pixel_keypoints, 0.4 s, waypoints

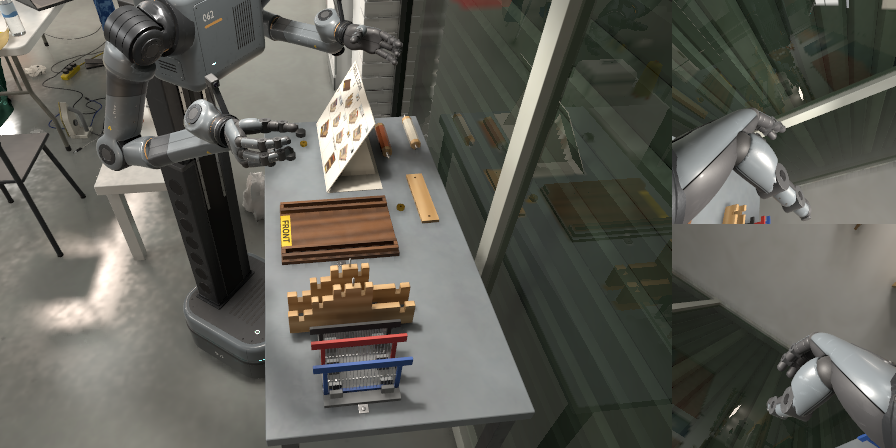R -90 -156 892, 98 -2 -18, -12 66 -74, 41, tips 17 17 124, 26 74 125, 6 74 125, -13 40 67. L 103 -462 1277, 10 57 -81, -97 -12 -20, 96, tips 17 13 122, 29 -106 123, 6 -107 125, -18 -107 121. Base. Camera 1105, 0 -71 -70

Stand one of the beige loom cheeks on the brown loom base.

R387374500453358497446381503t499505499i500498500m500498500r500500499 B500500500
